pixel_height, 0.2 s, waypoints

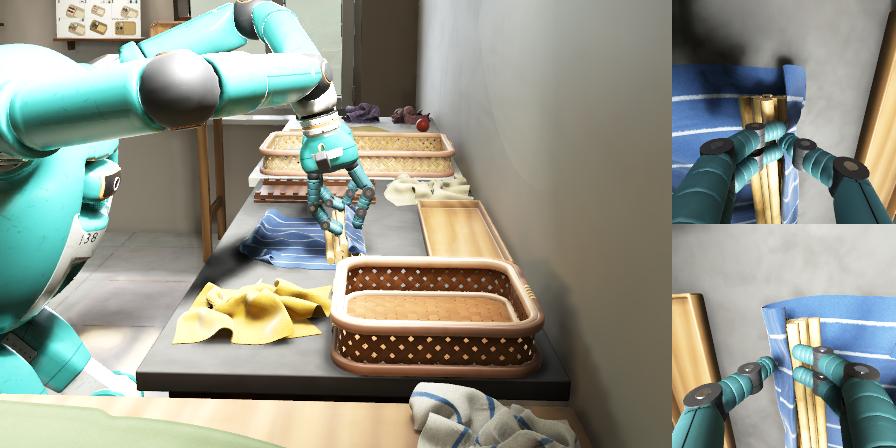R 17 331 1170, 25 97 -2, -97 25 5, 16, tips 0 -17 146, 12 16 147, -12 16 147. L 15 340 1339, 26 96 -2, 96 -26 -5, 0, tips 0 4 143, 12 -7 146, -12 -8 145. Base. Camera 391, 0 27 96, 100 0 0

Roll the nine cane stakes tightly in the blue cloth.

R344215070500500502507t500497500i500504500m500503500 L343201051t500489495i500510495m500511495 B500499500
